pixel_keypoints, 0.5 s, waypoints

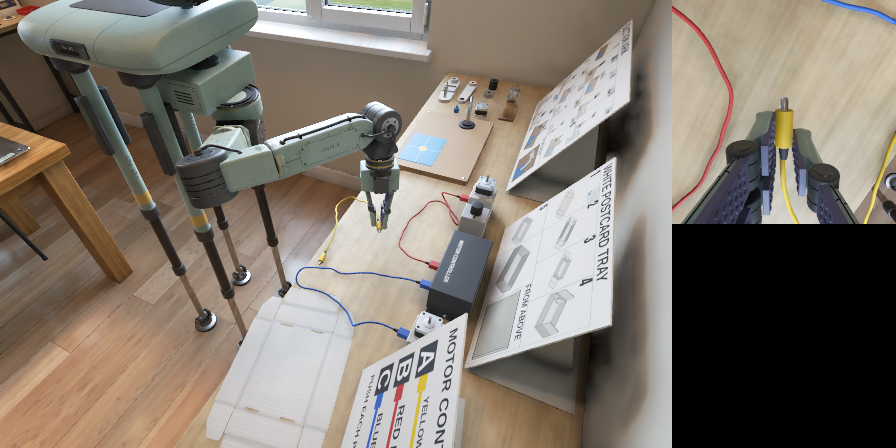R 104 -13 969, 5 80 59, -100 4 2, 12. Base. Camera 750, -5 -72 -69

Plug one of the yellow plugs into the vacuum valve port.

R574409537578468540572473531
